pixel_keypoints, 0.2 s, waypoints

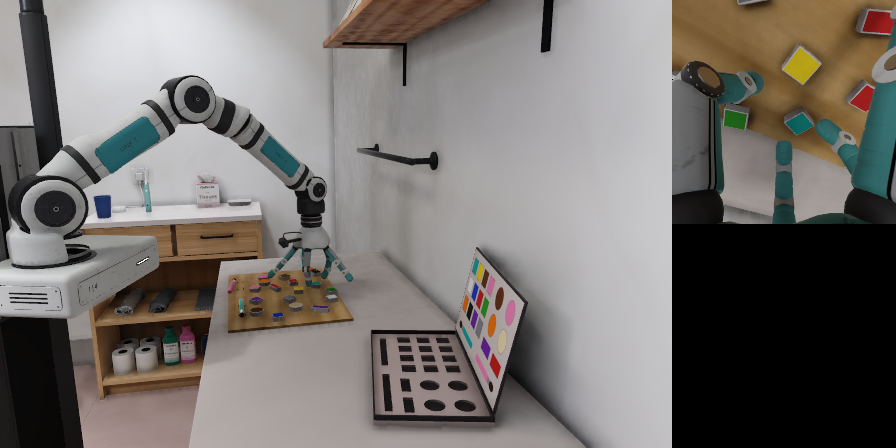R -66 150 1394, 1 98 20, 20 -20 96, 66, tips 0 -41 146, 112 -36 130, 24 33 146, -24 33 146, -113 -36 129. Base. Camera 474, -2 -98 -20

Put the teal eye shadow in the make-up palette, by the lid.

R476525505474593508481580502t500501500i502499498m500500500r500500500l500500500 B500500500
